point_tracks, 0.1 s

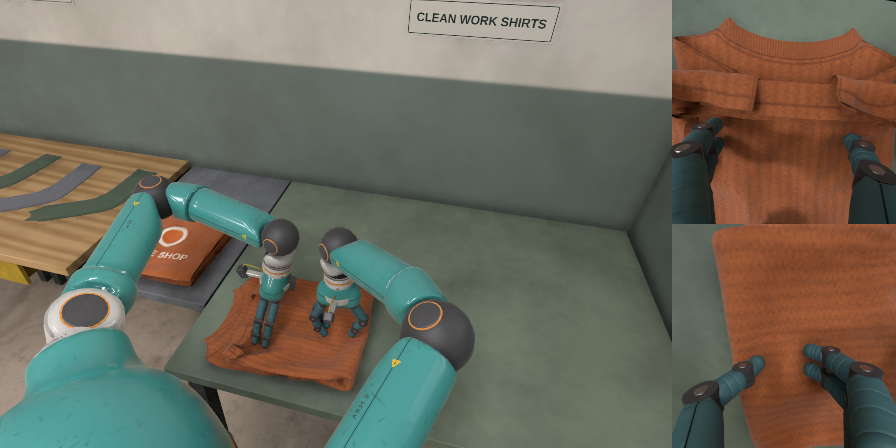R 6 229 945, 0 80 60, -98 -13 18, 41, tips 0 -29 146, 12 29 147, -12 29 147. L -144 202 974, -16 75 64, 22 -60 77, 126, tips 0 75 145, 12 -74 146, -12 -74 146. Base. Camera 787, 0 -80 -60
0: (338.0, 289.0, 0.873)
1: (351.5, 330.6, 0.940)
2: (324.0, 325.7, 0.951)
3: (0.000, -0.029, 0.146)
4: (0.012, 0.029, 0.147)
5: (-0.012, 0.029, 0.147)
10: (275.1, 276.8, 0.898)
11: (281.3, 289.4, 1.030)
12: (259.8, 339.1, 0.918)
13: (0.000, 0.075, 0.145)
14: (0.012, -0.074, 0.146)
15: (-0.012, -0.074, 0.146)
base: (0.000, 0.000, 0.000)

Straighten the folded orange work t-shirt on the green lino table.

0: (337.5, 291.0, 0.876)
1: (351.0, 332.2, 0.942)
2: (323.6, 327.3, 0.953)
10: (275.4, 279.3, 0.902)
11: (281.5, 291.5, 1.034)
12: (260.2, 341.1, 0.922)
15: (-0.012, -0.074, 0.147)
